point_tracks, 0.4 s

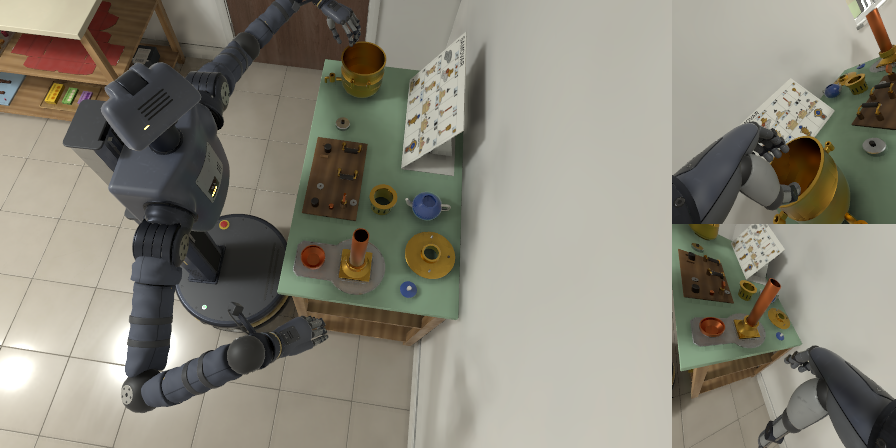R -97 272 1021, -1 40 91, 85 -47 22, 96, tips 15 -12 123, 21 106 124, 4 106 125, -13 107 122, -28 104 102. L 34 -651 1487, 31 61 73, -72 -35 60, 46, tips 15 -16 124, 21 -77 125, 4 -77 125, -12 -78 122, -27 -80 109. Base. Camera 1313, 1 -40 -92
0: (291.5, 325.5, 0.912)
1: (274.6, 347.1, 1.009)
2: (315.9, 321.8, 1.034)
3: (0.015, -0.012, 0.123)
4: (0.021, 0.106, 0.124)
5: (0.004, 0.106, 0.125)
6: (-0.013, 0.107, 0.122)
7: (-0.028, 0.104, 0.102)
10: (333.8, 7.0, 1.399)
11: (337.7, 39.4, 1.506)
12: (351.4, 40.9, 1.467)
13: (0.015, -0.016, 0.124)
14: (0.021, -0.077, 0.125)
15: (0.004, -0.077, 0.125)
16: (-0.012, -0.078, 0.122)
17: (-0.027, -0.080, 0.109)
base: (0.000, 0.000, 0.000)

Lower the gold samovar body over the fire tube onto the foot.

0: (291.5, 325.7, 0.912)
1: (274.6, 347.3, 1.009)
2: (316.0, 321.9, 1.034)
10: (333.4, 10.2, 1.433)
11: (337.5, 41.6, 1.540)
12: (350.8, 43.1, 1.500)
